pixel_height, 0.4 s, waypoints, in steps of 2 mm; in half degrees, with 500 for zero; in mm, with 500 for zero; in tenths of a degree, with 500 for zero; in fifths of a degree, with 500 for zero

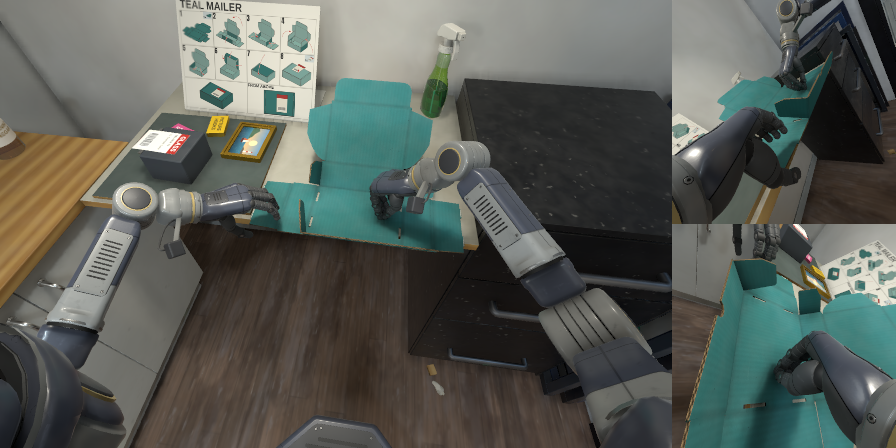R 108 559 468, -1 100 1, -82 -2 57, 0, tips 15 43 123, 22 49 125, 5 47 123, -12 51 122, -28 53 109. L -164 546 428, 40 90 19, -81 44 -39, 58, tips 15 -10 124, 21 -84 125, 4 -83 125, -13 -84 122, -27 -86 109. Base. Head 8 52. Camera 1475, 0 79 62, 100 0 0

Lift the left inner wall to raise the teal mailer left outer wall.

R382218451498500499500t504527486i497485493m500495497r500500500l500500500 L264224453500500500501t500501500i500500500m500501500r500500500l500500499 B500500500 E500500
